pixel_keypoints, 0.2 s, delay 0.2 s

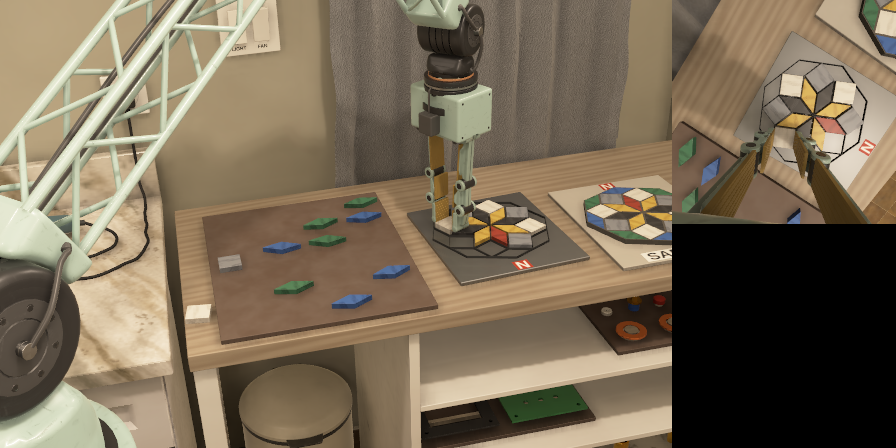R 206 -21 1587, 6 88 48, 62 34 -71, 38. Camera 792, -6 -88 -48

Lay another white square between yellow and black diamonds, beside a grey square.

R613390500598471503627491497
